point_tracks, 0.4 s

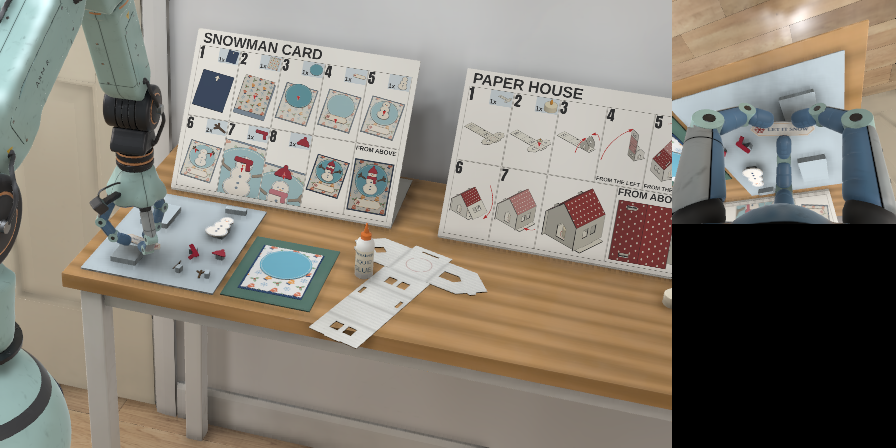R -326 33 1849, -6 86 51, -49 -47 73, 26, tips 0 -21 132, 17 8 132, -20 11 133. Base. Camera 1014, 5 -86 -50
0: (134.9, 179.4, 1.788)
1: (142.5, 250.0, 1.832)
2: (132.5, 236.7, 1.865)
3: (0.000, -0.021, 0.132)
4: (0.017, 0.008, 0.132)
5: (-0.020, 0.011, 0.133)
base: (0.000, 0.000, 0.000)

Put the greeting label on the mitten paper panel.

0: (166.4, 184.1, 1.778)
1: (165.8, 253.1, 1.826)
2: (170.3, 243.3, 1.852)
4: (0.014, 0.008, 0.131)
5: (-0.015, 0.009, 0.131)
